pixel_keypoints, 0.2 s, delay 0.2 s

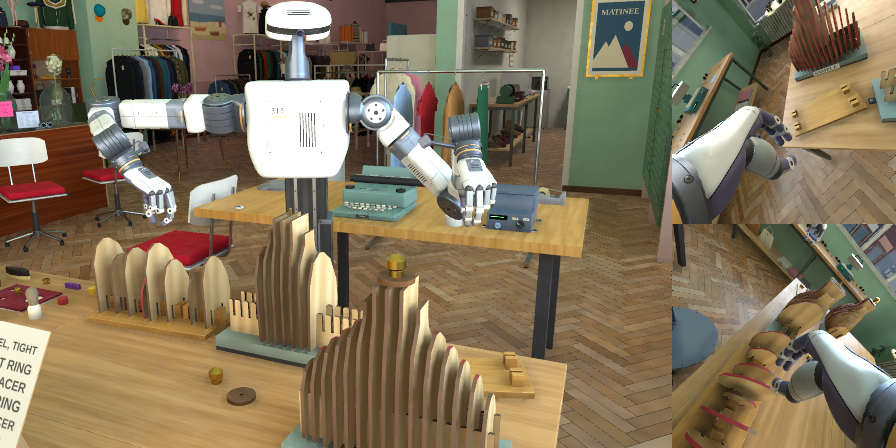R -445 -11 1503, 2 97 26, 95 6 -30, 18, tips 15 30 124, 24 63 125, 6 63 125, -10 40 67, -22 39 60. L 306 -13 1378, 1 97 26, -11 -25 96, 23, tips 15 -28 124, 23 -66 126, 6 -66 125, -10 -40 66, -21 -39 59. Base. Camera 637, -1 -97 -26

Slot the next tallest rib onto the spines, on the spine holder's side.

R316432506313500506327503505t500500500i500500500m500500500r500500500l500500499 L633413500627487502634494497t500501500i499500500m500500500r500500501l500500500 B500500500
